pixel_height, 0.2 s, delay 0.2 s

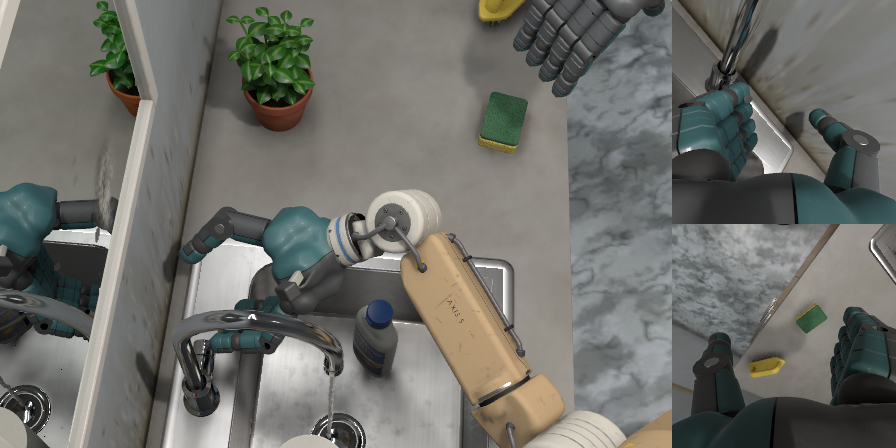R 376 1025 805, 0 100 0, -85 0 -52, 156, tips 0 -96 181, 43 93 184, 14 93 184, -14 93 184, -43 93 184. L -123 1126 474, -84 53 -9, -45 -62 64, 83, tips 0 52 181, 43 -57 183, 14 -58 183, -14 -57 183, -43 -57 183. Camera 1249, 2 89 45, 100 -2 0

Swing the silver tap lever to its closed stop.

R597029223500500500500 L197280127500508508482t500500500i500524498m500523499r500509501l500509501
